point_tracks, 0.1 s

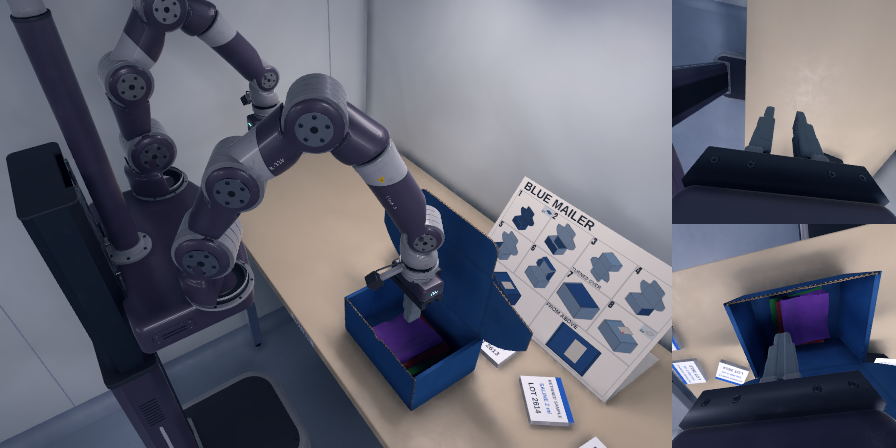R 150 176 961, 2 75 66, -52 -55 65, 0. L -169 -180 1289, 2 76 65, 85 -35 39, 28. Base. Camera 951, -3 -75 -66
0: (416.5, 270.6, 0.882)
1: (414.3, 315.8, 0.954)
2: (408.0, 309.0, 0.967)
10: (266.4, 113.8, 1.211)
11: (279.4, 152.2, 1.298)
12: (263.0, 157.6, 1.280)
base: (0.000, 0.000, 0.000)

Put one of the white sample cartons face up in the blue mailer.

0: (417.3, 271.8, 0.881)
1: (415.0, 317.0, 0.953)
2: (408.6, 310.1, 0.966)
10: (266.9, 114.2, 1.209)
11: (279.8, 152.5, 1.296)
12: (263.4, 157.8, 1.278)
base: (0.000, -0.040, 0.000)
